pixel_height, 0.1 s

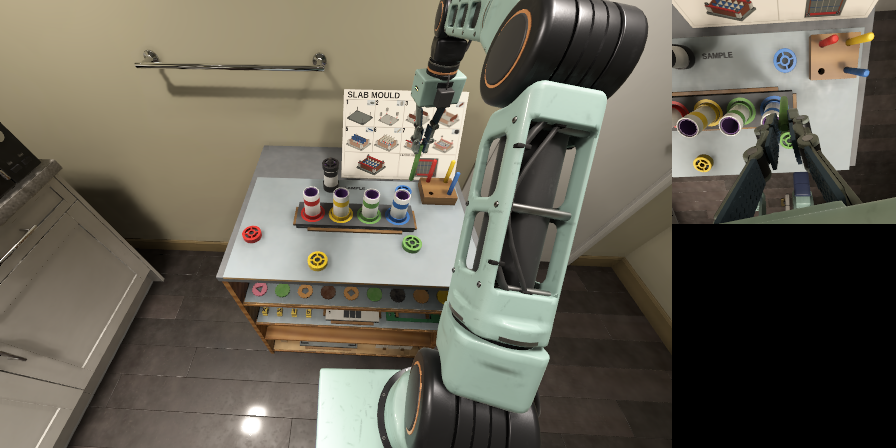R 227 425 625, 0 100 1, 99 0 17, 13. Base. Camera 686, 0 77 64, 100 0 0

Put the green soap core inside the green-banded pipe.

R405144274499502500498 B500500500
